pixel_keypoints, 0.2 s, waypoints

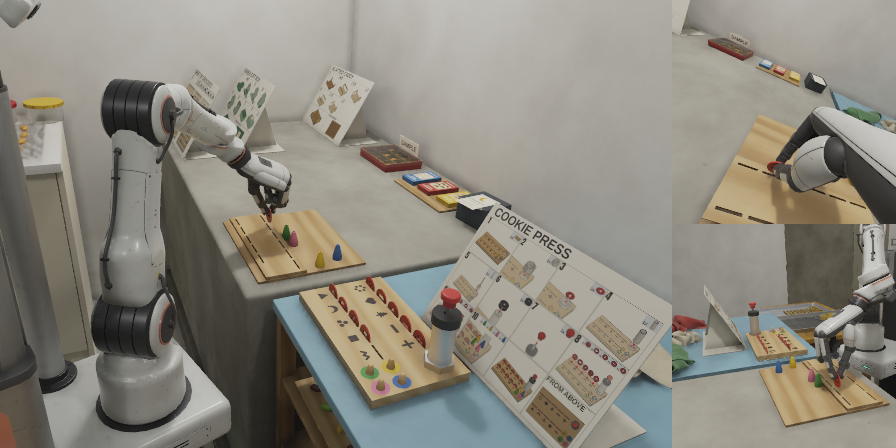R -187 -44 1499, -7 78 62, 95 -13 27, 0, tips 21 56 176, 23 75 179, 9 61 96, -14 57 86, -30 57 77. Base. Camera 1520, 6 -90 -44

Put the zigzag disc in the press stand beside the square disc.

R433418498429473498436471498t501509497i501491497m500501494r499501494l499502495
